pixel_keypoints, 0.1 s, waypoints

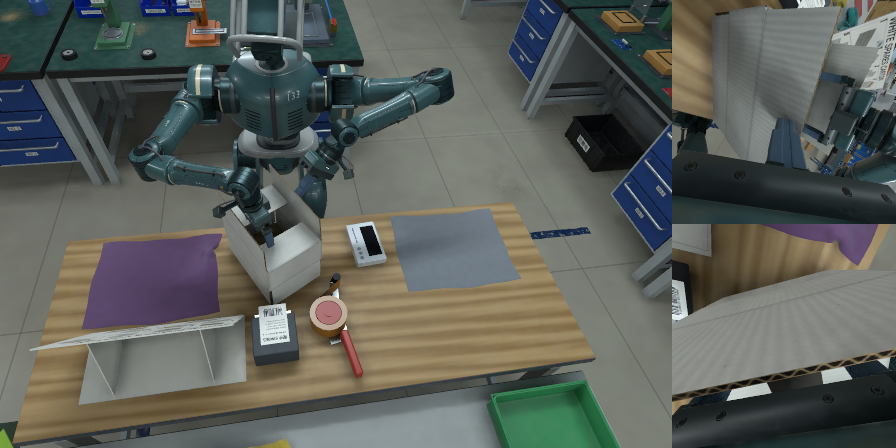R -218 14 1203, 2 55 84, -60 -66 45, 109. L -103 -91 1201, -60 74 28, -54 -12 -83, 0. Base. Camera 1167, 5 -61 -79

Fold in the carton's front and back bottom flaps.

R415470501436531499411483502 L486402498458450495463453501 B500500500
